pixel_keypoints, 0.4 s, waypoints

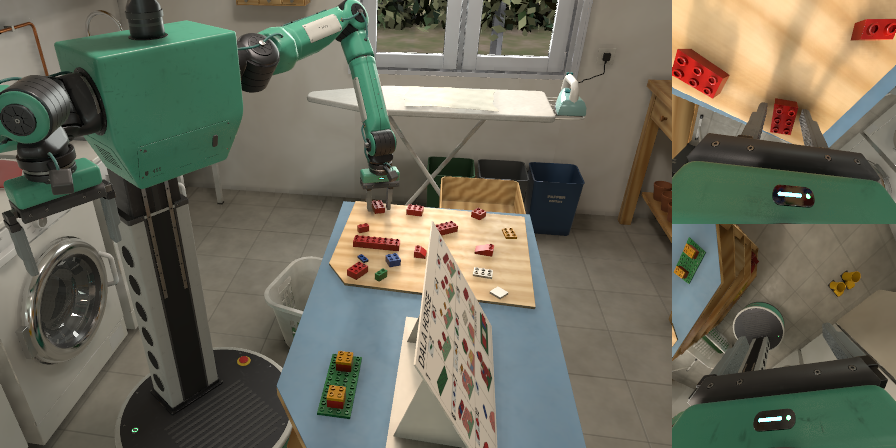R -377 36 799, 2 86 51, -71 37 -60, 110. L 132 -55 1707, 1 86 51, -99 9 -13, 49. Base. Camera 840, -2 -86 -50

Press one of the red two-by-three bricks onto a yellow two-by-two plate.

R217423500 L543420500537473502546472499 B500500500
